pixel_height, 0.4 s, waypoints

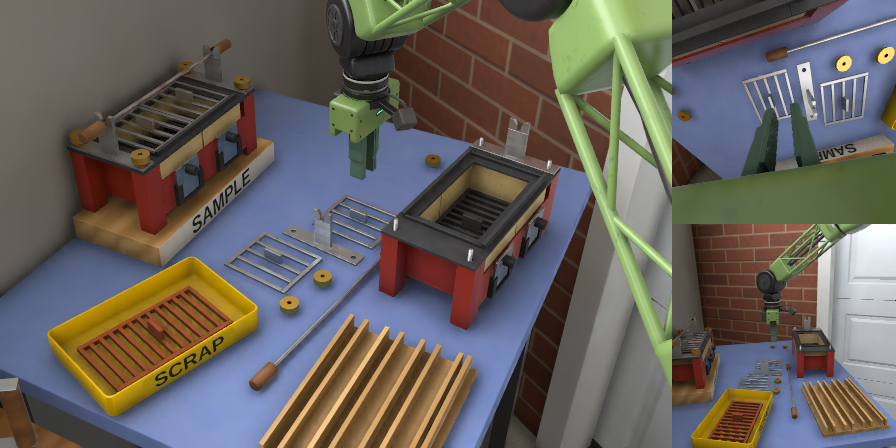R 47 671 1009, 1 100 -1, -57 0 -82, 18. Base. Camera 797, 1 60 80, 100 -1 0

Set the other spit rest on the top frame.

R322204080500500500500 B500500500
